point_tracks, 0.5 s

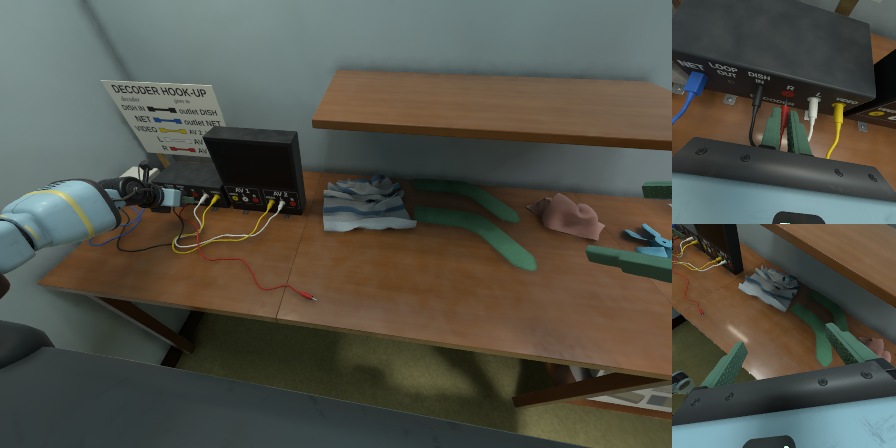R 352 -3 274, -29 -13 95, 75 -65 14, 110. L -490 -78 757, 10 -1 99, 99 10 -10, 11. Base. Head 9 47. Camera 564, 0 -68 -73
0: (891.0, 242.2, 0.161)
1: (599.1, 257.4, 0.265)
2: (661.1, 186.6, 0.283)
10: (153.7, 195.2, 0.638)
11: (190.3, 199.6, 0.756)
12: (181.7, 198.8, 0.759)
base: (0.000, 0.000, 0.000)
head: (0.151, 0.819)

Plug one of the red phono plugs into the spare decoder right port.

10: (156.7, 192.3, 0.645)
11: (191.0, 196.9, 0.764)
12: (185.4, 196.4, 0.766)
